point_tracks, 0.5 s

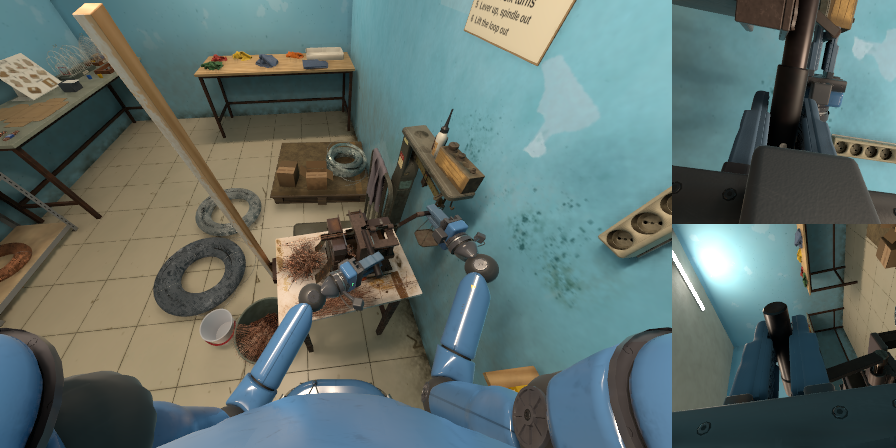R 306 -41 731, -31 -70 64, 1 68 74, 15. L 126 110 693, 85 -40 33, 0 -64 -77, 26. Base. Head 0 50. Camera 907, 0 -64 -77
0: (454.3, 237.9, 0.654)
1: (431.8, 206.2, 0.718)
2: (428.5, 214.1, 0.744)
10: (343.2, 278.3, 0.653)
11: (377.4, 255.3, 0.675)
12: (375.3, 263.0, 0.710)
base: (0.000, 0.000, 0.000)
head: (-0.001, 0.878)

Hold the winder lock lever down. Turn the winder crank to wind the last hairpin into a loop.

0: (456.4, 244.7, 0.651)
1: (432.7, 214.1, 0.721)
2: (430.8, 218.4, 0.736)
10: (343.2, 278.2, 0.655)
11: (377.1, 256.2, 0.681)
12: (375.4, 262.3, 0.709)
